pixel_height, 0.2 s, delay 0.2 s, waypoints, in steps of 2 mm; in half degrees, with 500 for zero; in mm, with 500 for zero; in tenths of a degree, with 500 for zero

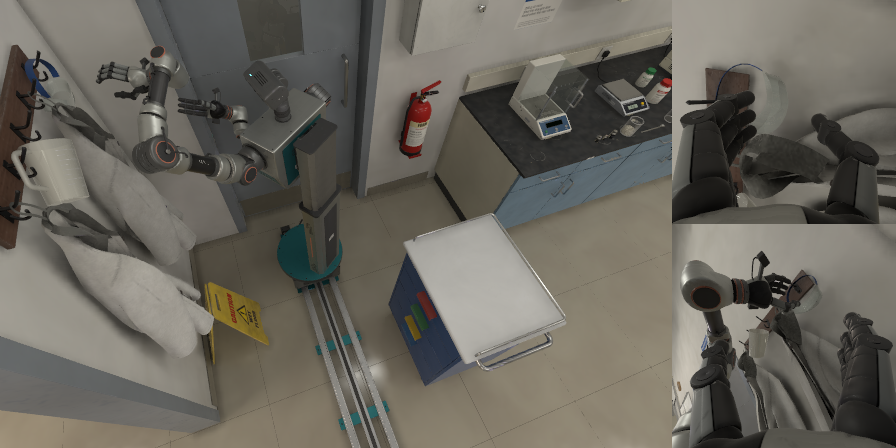R -592 979 1195, -62 -64 -45, -78 46 43, 126, tips 0 -76 145, 23 74 147, 0 74 147, -23 74 147. L -786 802 1076, -99 14 -8, 13 99 11, 65, tips 0 42 145, 23 -41 147, 0 -41 147, -23 -41 147. Base. Camera 2361, 0 85 53, 100 0 0

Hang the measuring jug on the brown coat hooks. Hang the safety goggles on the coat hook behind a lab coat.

R190103691500500500500t500500500i500501499m500499500r500500500 L116083779500500499501t500501500i500500500m500500500r500500500 B500500500
